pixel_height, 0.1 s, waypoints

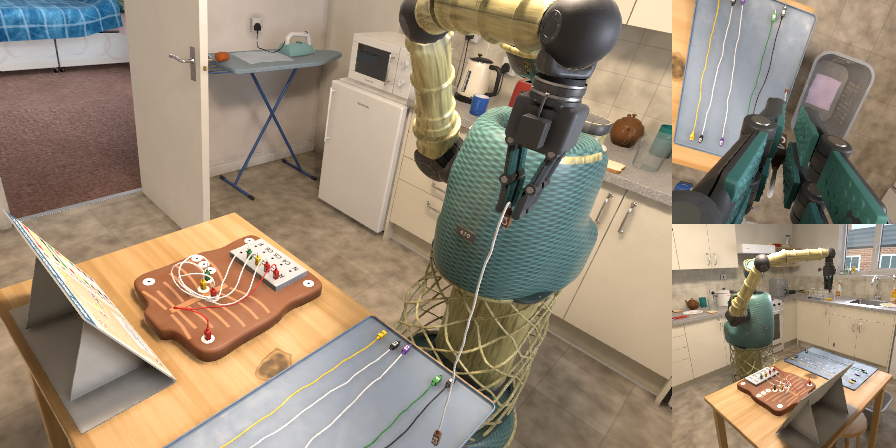R 298 290 602, 0 100 0, 73 0 -68, 11. Base. Camera 846, 6 51 86, 99 -12 0

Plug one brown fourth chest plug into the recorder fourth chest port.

R501167585505500496489 B500500500
